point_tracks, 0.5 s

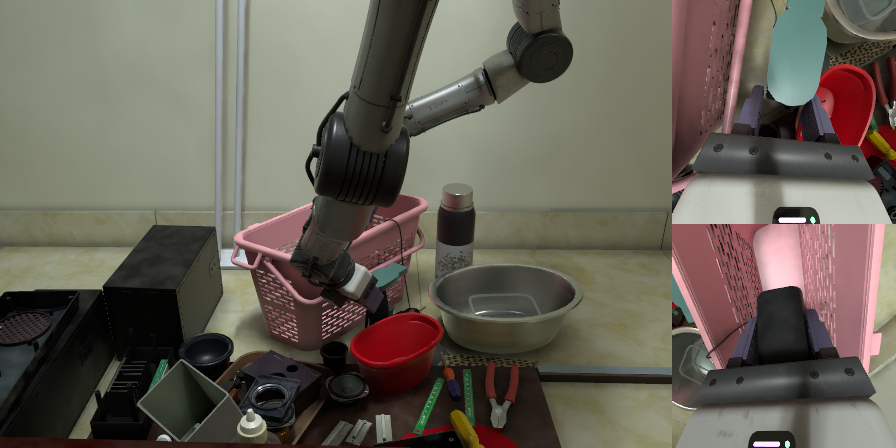R 38 -27 1355, -32 94 15, -70 -34 63, 50. L 47 131 1211, 44 49 75, 74 27 -61, 47. Base. Camera 788, -3 -90 -43
0: (373.1, 153.6, 1.337)
1: (366.2, 215.6, 1.333)
2: (341.6, 204.4, 1.377)
10: (331.5, 265.9, 1.121)
11: (375.6, 301.4, 1.190)
12: (347.3, 289.0, 1.231)
base: (0.000, 0.000, 0.000)

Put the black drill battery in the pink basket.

0: (371.0, 208.0, 1.372)
1: (367.8, 266.4, 1.395)
2: (347.4, 254.2, 1.432)
10: (315.8, 234.6, 1.054)
11: (364.3, 272.3, 1.125)
12: (334.8, 260.0, 1.166)
